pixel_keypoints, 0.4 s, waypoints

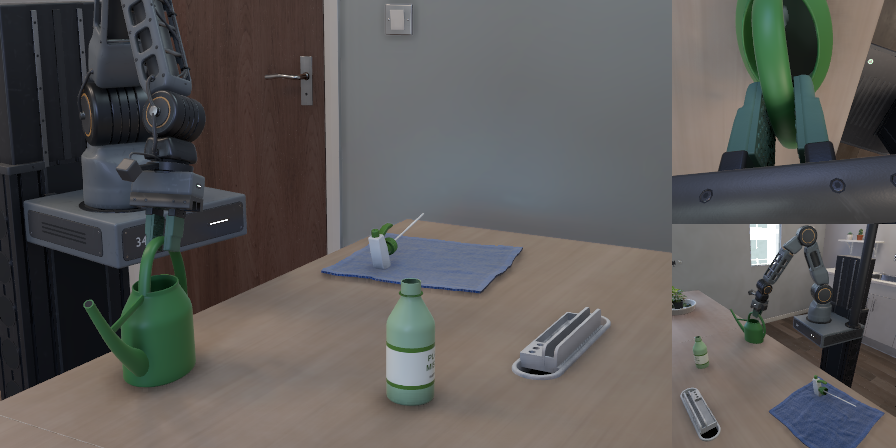R -255 28 1470, -7 99 -8, -97 -5 24, 17. Camera 567, -1 -97 -24

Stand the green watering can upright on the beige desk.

R335409501348530498308526502
